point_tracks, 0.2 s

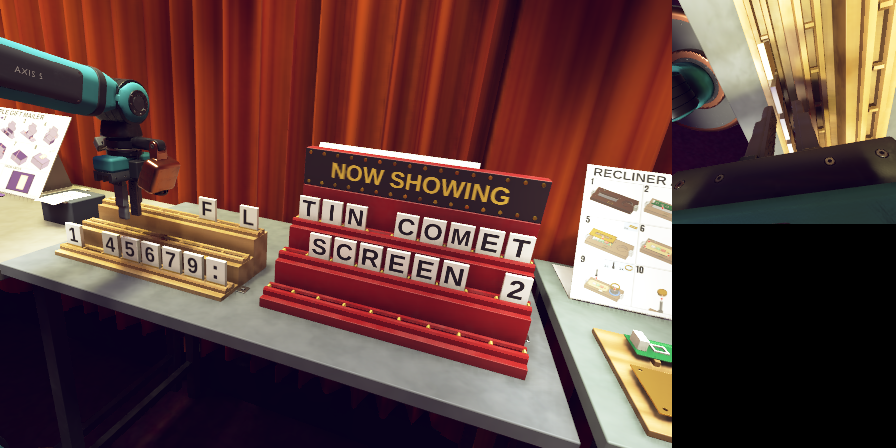R -437 -27 805, -8 95 31, 33 -27 90, 20. Camera 400, 9 -94 -32
0: (123.8, 153.8, 0.768)
1: (121.4, 212.9, 0.787)
2: (136.8, 208.3, 0.824)

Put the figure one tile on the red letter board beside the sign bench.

0: (96.4, 152.3, 0.784)
1: (94.2, 210.1, 0.804)
2: (110.4, 205.7, 0.840)
